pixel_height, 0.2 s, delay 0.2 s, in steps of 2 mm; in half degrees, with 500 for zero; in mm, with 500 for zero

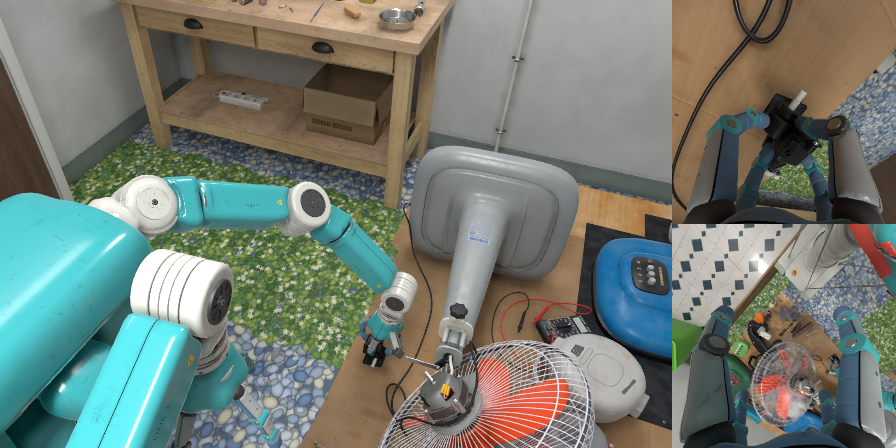R -133 587 323, 0 100 -1, 38 1 92, 126, tips 0 -73 123, 72 0 123, 0 72 123, -72 0 123. L 105 1124 812, -17 98 7, -53 -3 -84, 33, tips 0 25 122, 29 0 122, 0 -22 123, -32 0 122. Camera 1776, 0 67 74, 100 0 0

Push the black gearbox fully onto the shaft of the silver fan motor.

R216416595500500500500 L378331352496499493485t500467477i457500469m500544462r546500469
